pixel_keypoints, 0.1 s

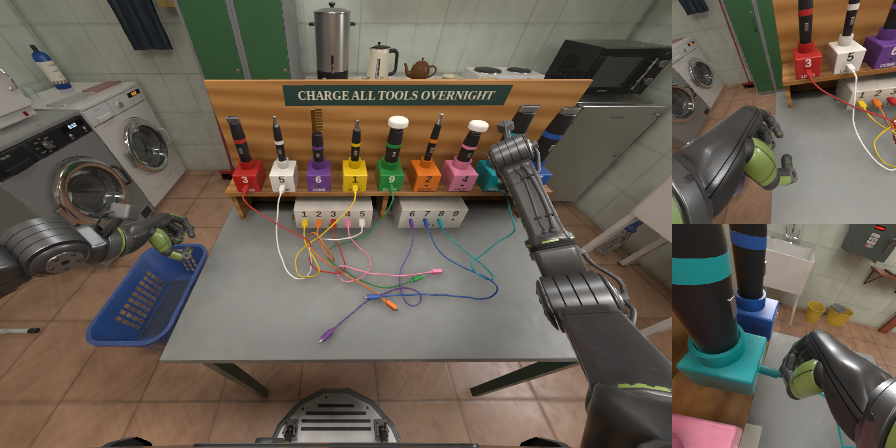R 486 -83 645, 9 34 94, 99 9 -12, 0, tips 21 59 90, 20 46 106, 7 45 61, -10 44 55, -22 42 50. L -333 48 524, 44 50 74, 28 71 -65, 17, tips 17 -24 106, 17 -69 108, 7 -43 74, -10 -40 66, -21 -40 59. Base. Head 0 46. Camera 556, 0 -70 -72

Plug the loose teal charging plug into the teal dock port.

R696421503661455502668456502t501505503i506477476m500500501r500500500l500500500 L302489500357540496359518504t500501501i500499500m500500500r500500500l500500500 B500500500 E499500
